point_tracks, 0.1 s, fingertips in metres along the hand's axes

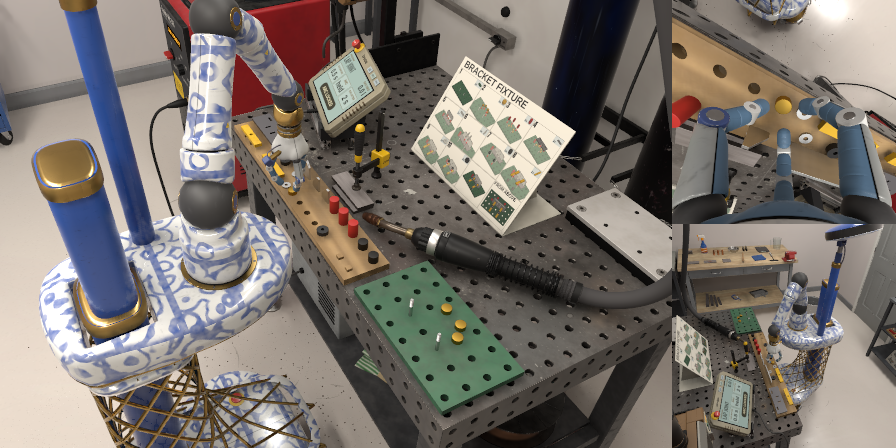R -115 -112 1591, -1 75 66, -45 -59 67, 40, tips 0 -28 146, 24 14 146, -24 14 147. Base. Camera 1031, 0 -75 -66
0: (288.9, 141.0, 1.511)
1: (295.4, 186.1, 1.571)
2: (286.2, 173.6, 1.611)
3 thumb: (0.000, -0.028, 0.146)
4 index: (0.024, 0.014, 0.146)
5 middle: (-0.024, 0.014, 0.147)
base: (0.000, 0.000, 0.000)

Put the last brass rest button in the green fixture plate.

0: (289.1, 144.7, 1.518)
1: (295.3, 188.5, 1.580)
2: (287.3, 177.8, 1.614)
3 thumb: (0.000, -0.024, 0.146)
4 index: (0.020, 0.012, 0.146)
5 middle: (-0.020, 0.012, 0.147)
